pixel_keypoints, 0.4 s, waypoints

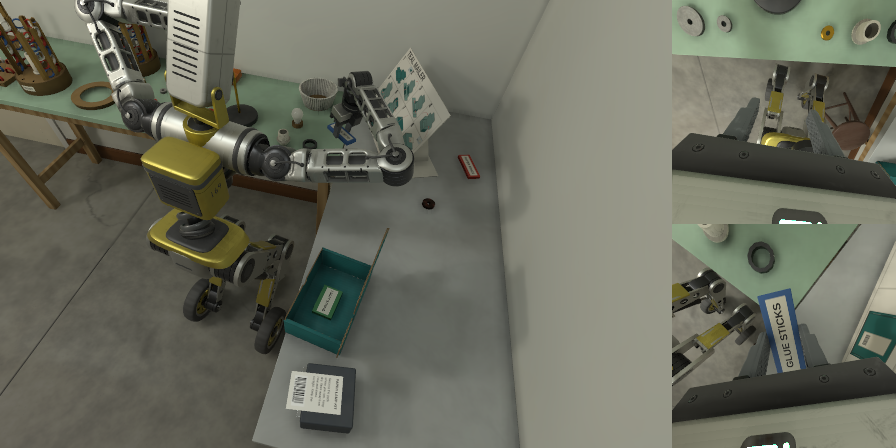R 20 -307 1195, -23 42 88, 79 -44 42, 38. L -385 -411 1132, -7 61 79, 92 34 -18, 63. Base. Camera 907, 7 -61 -79

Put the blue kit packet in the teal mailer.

R514322500499364502511357498 L369248500389309500366298500 B503500430
